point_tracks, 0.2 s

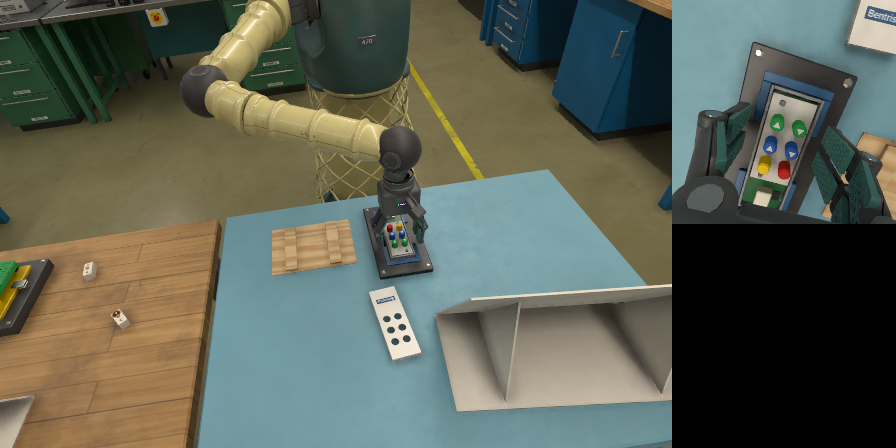R 143 26 919, 11 73 68, -99 16 -2, 78. Base. Camera 713, -10 -72 -69
0: (397.5, 193.8, 0.837)
1: (418.6, 230.9, 0.920)
2: (376.4, 237.9, 0.918)
base: (0.000, 0.000, 0.000)

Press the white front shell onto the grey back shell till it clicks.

0: (397.4, 193.6, 0.837)
1: (418.5, 230.8, 0.919)
2: (376.3, 237.8, 0.917)
